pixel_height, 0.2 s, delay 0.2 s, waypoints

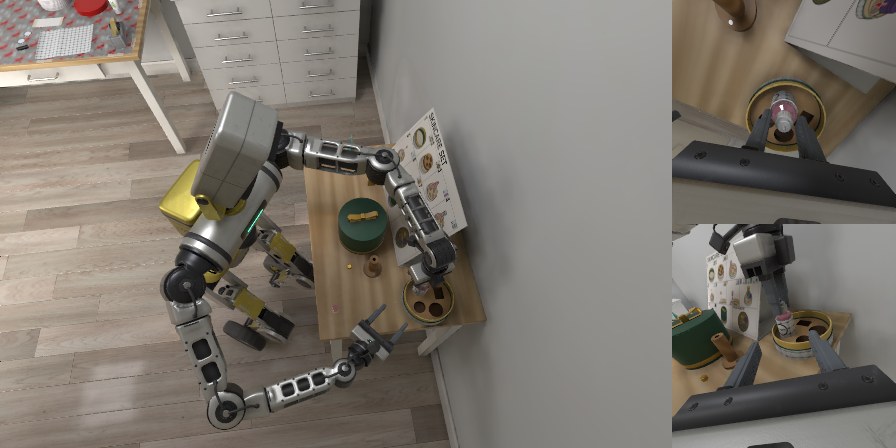R 148 1099 270, 67 18 72, 73 0 -68, 66. L 246 1097 376, 1 100 0, 93 -1 37, 34. Base. Camera 1200, -1 89 46, 100 1 0

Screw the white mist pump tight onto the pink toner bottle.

R392316102 L423280102500446500500 B500500500
